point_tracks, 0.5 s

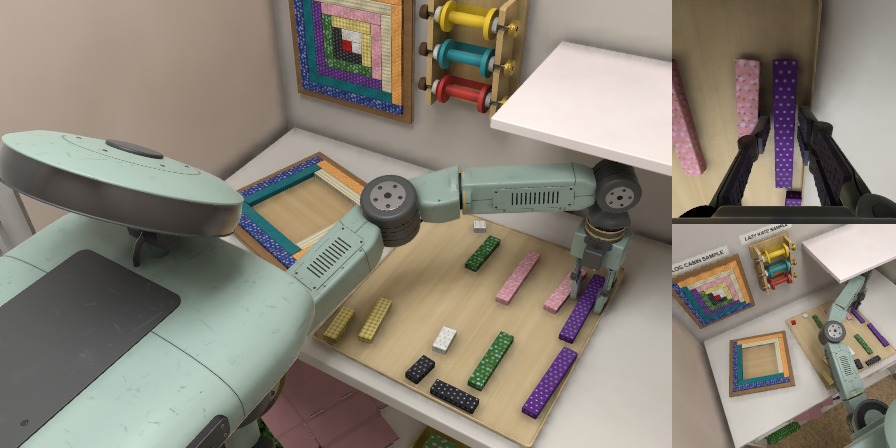R 463 127 1240, 6 78 63, 82 32 -48, 34. Base. Camera 939, -6 -77 -63
0: (600.0, 243.0, 1.165)
1: (573.4, 287.2, 1.253)
2: (602.6, 298.2, 1.228)
base: (0.000, 0.000, 0.000)

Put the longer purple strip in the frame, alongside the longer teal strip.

0: (600.1, 242.6, 1.165)
1: (578.8, 288.9, 1.248)
2: (597.2, 295.7, 1.232)
